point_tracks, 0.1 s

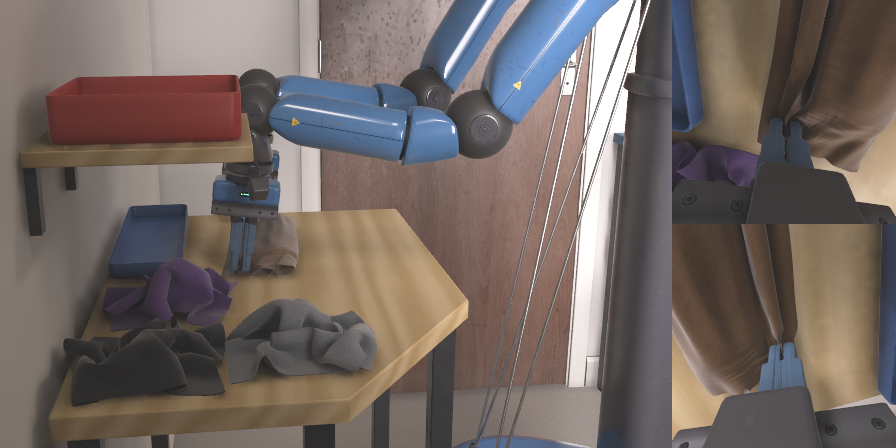R -158 -10 1480, -12 96 26, -99 -9 -11, 2. L -141 55 1247, -11 96 25, 99 9 10, 6. Base. Camera 402, 0 -96 -27
0: (251.1, 150.3, 1.449)
1: (251.0, 218.0, 1.481)
2: (238.5, 216.8, 1.479)
10: (246.5, 181.0, 1.217)
11: (248.4, 260.7, 1.249)
12: (230.6, 259.2, 1.246)
base: (0.000, 0.000, 0.000)

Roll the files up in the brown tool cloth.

0: (250.8, 150.6, 1.449)
1: (251.8, 218.3, 1.481)
2: (239.5, 217.4, 1.479)
10: (246.5, 181.6, 1.217)
11: (249.0, 261.2, 1.248)
12: (232.8, 260.1, 1.246)
